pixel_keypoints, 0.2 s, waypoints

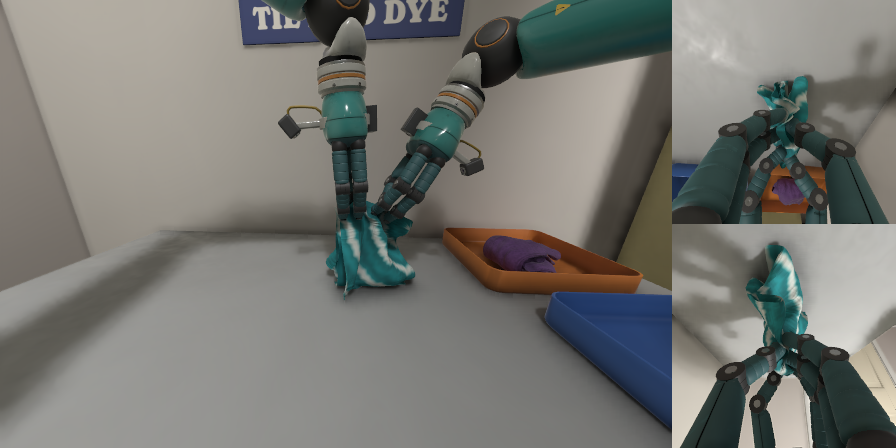R 74 -24 337, -54 81 23, 6 30 -95, 0, tips 0 -7 147, 12 5 148, -12 5 148. L 20 -24 331, 8 93 35, -6 -34 94, 0, tips 0 10 146, 12 -5 148, -12 -5 148. Base. Head 6 17. Camera 207, 0 -96 -29

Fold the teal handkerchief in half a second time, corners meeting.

R607338453550449455554453453t500520490i500485493m500484492 L511308462513449456516452452t500480490i500514494m500516492 B500500500
